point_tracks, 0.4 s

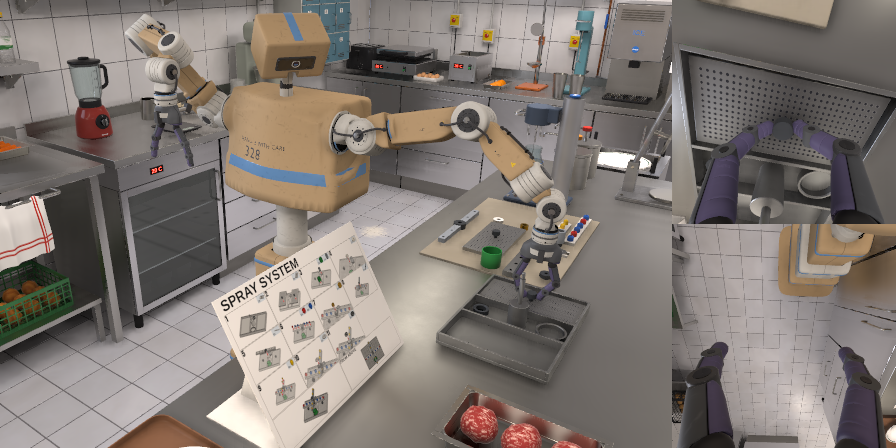R -457 -187 1629, -1 92 40, 83 23 -51, 126, tips 0 -74 146, 0 74 147. L 486 172 1443, -4 91 41, 93 18 -31, 20, tips 0 17 145, 0 -19 147. Base. Camera 774, 1 -92 -40
0: (166.4, 113.2, 1.581)
1: (153.5, 151.4, 1.667)
2: (189.3, 160.5, 1.592)
3: (0.000, -0.074, 0.146)
4: (0.000, 0.074, 0.147)
10: (540.7, 249.1, 1.394)
11: (540.0, 294.2, 1.437)
12: (523.4, 290.7, 1.449)
13: (0.000, 0.017, 0.145)
14: (0.000, -0.019, 0.147)
base: (0.000, 0.000, 0.000)

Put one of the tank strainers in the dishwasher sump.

0: (166.6, 113.2, 1.581)
1: (153.6, 151.4, 1.666)
2: (189.5, 160.6, 1.591)
10: (541.0, 249.7, 1.393)
11: (543.7, 295.6, 1.434)
12: (519.9, 290.5, 1.452)
13: (0.000, 0.026, 0.146)
14: (0.000, -0.026, 0.147)
